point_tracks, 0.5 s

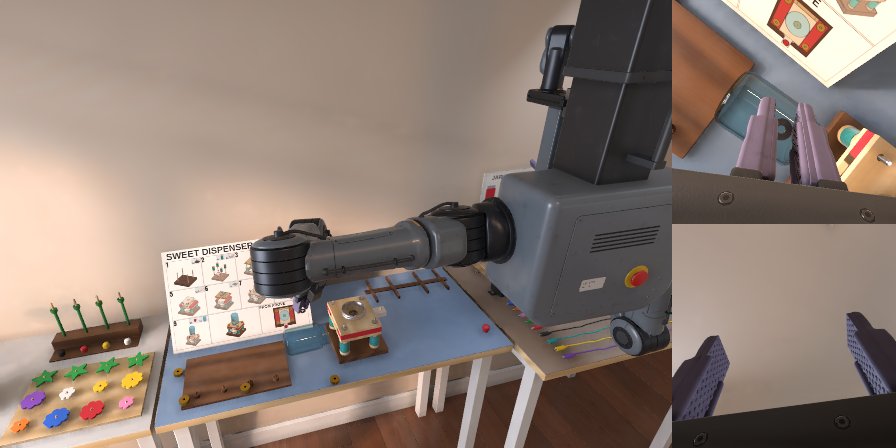R 608 -171 1287, -28 -67 69, -86 50 14, 94. L -101 233 1107, -23 72 66, 73 -32 60, 16. Base. Camera 845, -2 -90 -44
0: (541.2, 193.9, 1.204)
1: (533.9, 162.5, 1.279)
2: (502.2, 180.2, 1.295)
10: (307.5, 278.2, 1.029)
11: (304.6, 301.7, 1.118)
12: (294.7, 307.3, 1.096)
base: (0.000, 0.000, 0.000)

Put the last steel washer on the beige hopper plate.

0: (541.1, 193.9, 1.205)
1: (533.8, 162.5, 1.279)
2: (502.1, 180.2, 1.295)
10: (336.8, 263.5, 1.069)
11: (334.7, 286.9, 1.160)
12: (324.9, 290.5, 1.145)
